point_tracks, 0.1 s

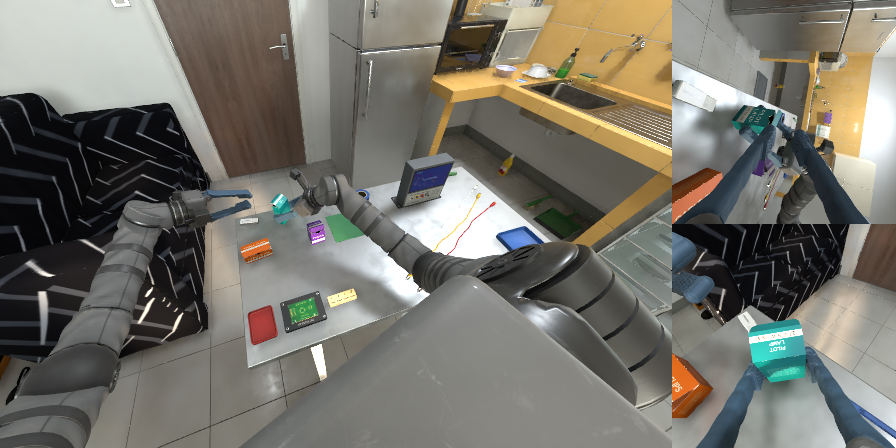R -183 -42 821, -71 21 67, 37 -69 62, 51. L -278 -75 716, 74 -26 63, 29 -72 -63, 23. Camera 624, 0 -66 -75
0: (304.2, 201.6, 0.741)
1: (277.7, 217.8, 0.799)
2: (287.9, 204.5, 0.843)
10: (201.9, 207.0, 0.641)
11: (244.9, 193.0, 0.702)
12: (244.3, 204.1, 0.730)

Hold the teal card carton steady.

0: (304.2, 200.8, 0.739)
1: (277.9, 216.8, 0.798)
2: (287.5, 204.2, 0.840)
10: (201.9, 206.9, 0.641)
11: (245.0, 192.9, 0.703)
12: (244.4, 204.1, 0.730)
